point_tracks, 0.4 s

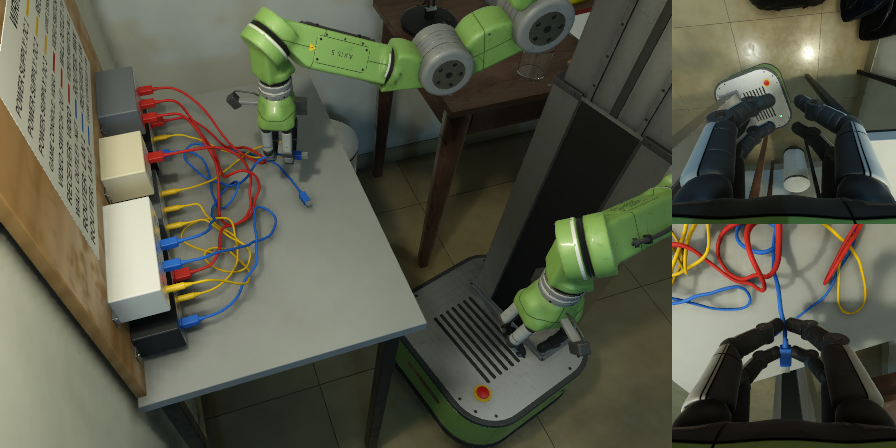R -106 -140 1047, 0 63 78, 6 -78 62, 0, tips 18 -6 147, 18 9 147, -18 13 145, -18 -10 145. L 313 186 867, -1 63 78, -98 15 -14, 20, tips 18 18 147, 18 -18 147, -18 -18 147, -18 18 147. Base. Camera 841, 0 -63 -78
0: (276.3, 103.3, 0.953)
1: (280.6, 155.6, 1.040)
2: (281.9, 148.6, 1.053)
3: (0.018, -0.006, 0.147)
4: (0.018, 0.009, 0.147)
5: (-0.018, 0.013, 0.145)
6: (-0.018, -0.010, 0.145)
10: (551.0, 299.4, 0.773)
11: (515.6, 339.3, 0.864)
12: (538.3, 334.9, 0.869)
13: (0.018, 0.018, 0.147)
14: (0.018, -0.018, 0.147)
15: (-0.018, -0.018, 0.147)
16: (-0.018, 0.018, 0.147)
base: (0.000, 0.000, 0.000)

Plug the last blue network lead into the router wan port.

0: (257.6, 108.6, 0.900)
1: (259.6, 161.5, 0.990)
2: (268.5, 156.9, 0.998)
3: (0.018, 0.037, 0.109)
4: (0.018, -0.045, 0.091)
5: (-0.018, -0.040, 0.096)
6: (-0.018, 0.041, 0.097)
10: (550.7, 299.6, 0.773)
11: (515.4, 339.5, 0.864)
12: (538.1, 335.0, 0.869)
13: (0.018, 0.017, 0.147)
15: (-0.018, -0.017, 0.147)
